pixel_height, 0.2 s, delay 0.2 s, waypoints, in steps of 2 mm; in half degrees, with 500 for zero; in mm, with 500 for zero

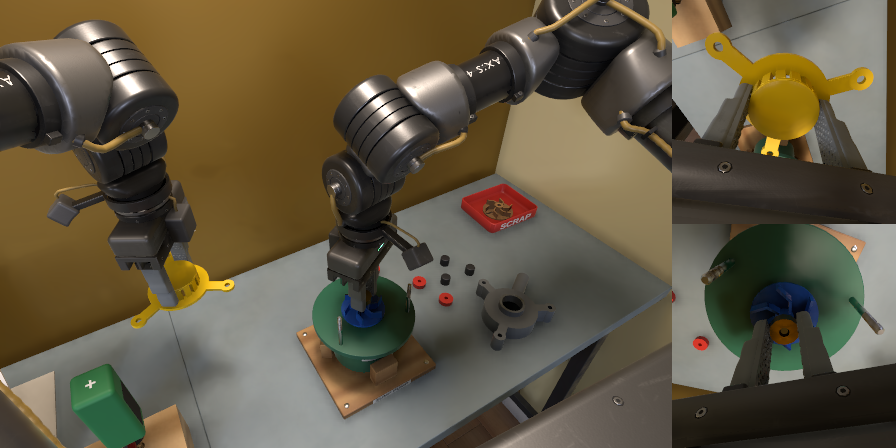R 21 485 412, 0 100 0, -52 0 -86, 23. L -229 412 387, 0 100 0, 3 0 100, 55. Camera 1432, -3 65 76, 100 4 0

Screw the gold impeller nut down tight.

R362293474500500501477 L175277510500500500490
